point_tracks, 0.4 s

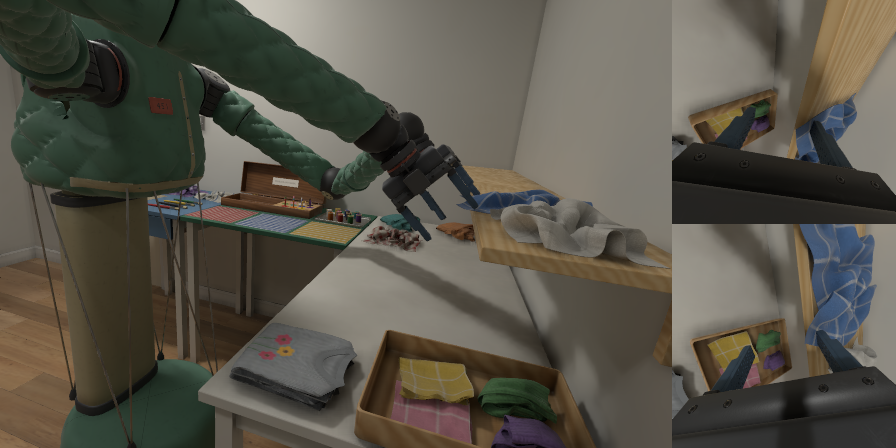R 201 -10 640, 65 75 15, 75 -59 -31, 87. L 266 -46 783, 50 82 -27, 67 -56 -48, 77. Base. Camera 1213, 8 -96 -25
0: (405.4, 165.6, 0.622)
1: (422.2, 234.4, 0.656)
2: (472.6, 199.0, 0.623)
10: (425.2, 159.8, 0.815)
11: (475.3, 188.7, 0.760)
12: (438.3, 214.9, 0.806)
base: (0.000, 0.000, 0.000)

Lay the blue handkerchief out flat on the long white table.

0: (409.0, 160.8, 0.631)
1: (427.9, 228.5, 0.658)
2: (474.4, 196.7, 0.622)
10: (426.9, 156.5, 0.813)
11: (475.3, 187.1, 0.760)
12: (440.0, 211.2, 0.803)
